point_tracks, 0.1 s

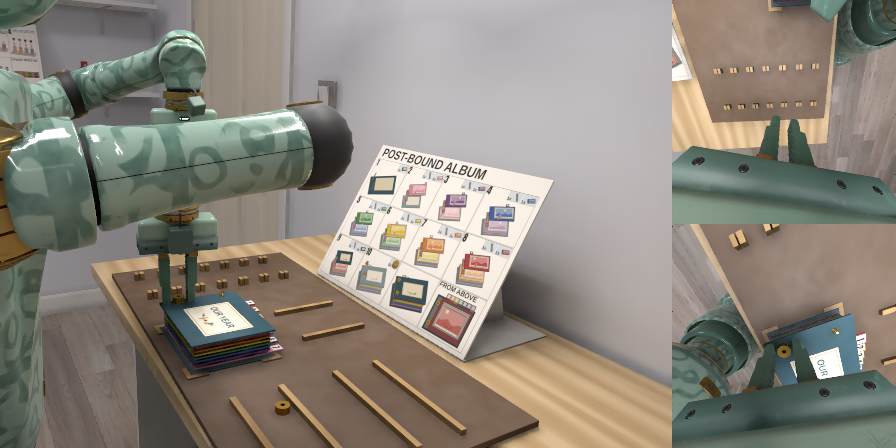R -240 106 863, -5 97 25, 92 -6 40, 24. L -273 -86 1034, -4 97 25, -96 3 -26, 13. Camera 401, 5 -97 -25
0: (175.7, 216.3, 0.833)
1: (162.3, 294.4, 0.855)
2: (192.1, 291.4, 0.872)
10: (182.9, 108.9, 1.003)
11: (175.4, 176.0, 1.029)
12: (194.1, 175.9, 1.038)

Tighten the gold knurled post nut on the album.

0: (175.8, 215.8, 0.833)
1: (165.0, 296.2, 0.847)
2: (189.5, 288.8, 0.880)
10: (183.0, 108.9, 1.003)
11: (175.5, 176.0, 1.029)
12: (194.2, 175.9, 1.038)
